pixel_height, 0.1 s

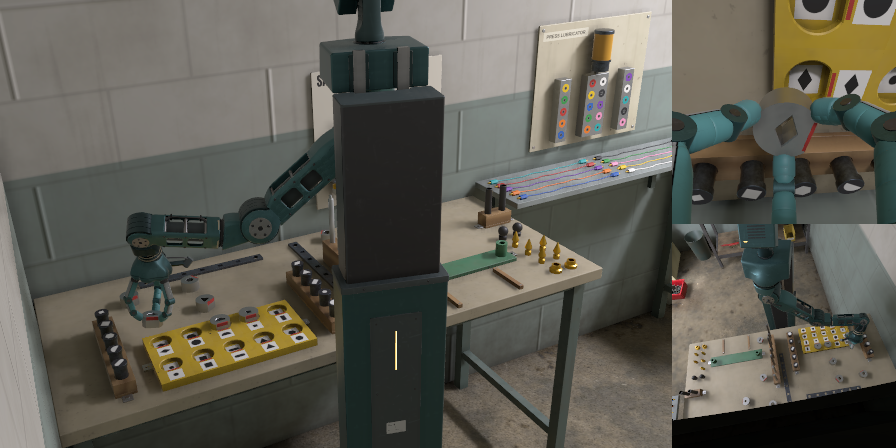R -478 905 1487, -8 98 -16, -2 -16 -99, 43, tips 0 -28 152, 27 15 152, -26 15 152. Base. Camera 990, -1 42 91, 100 3 0

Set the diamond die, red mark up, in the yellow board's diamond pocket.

R156323067515478494485t500526489i467487482m533486482 B500500500
